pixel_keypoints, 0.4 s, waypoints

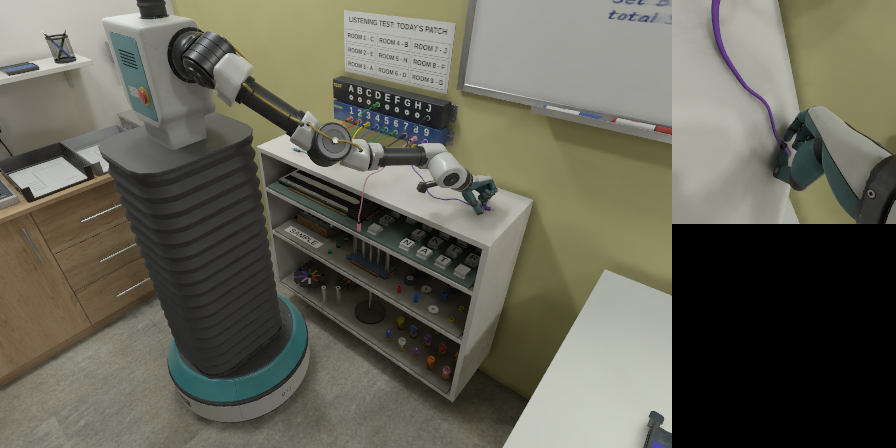R 437 -42 1220, 57 78 26, 48 -57 67, 7, tips 16 31 106, 18 64 108, 7 43 74, -10 41 66, -21 39 59. Base. Camera 1549, -3 -81 -58

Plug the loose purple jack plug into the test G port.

R627430501646481504647476499t502504501i501495500m500500500r500500499l500500500 B500500500
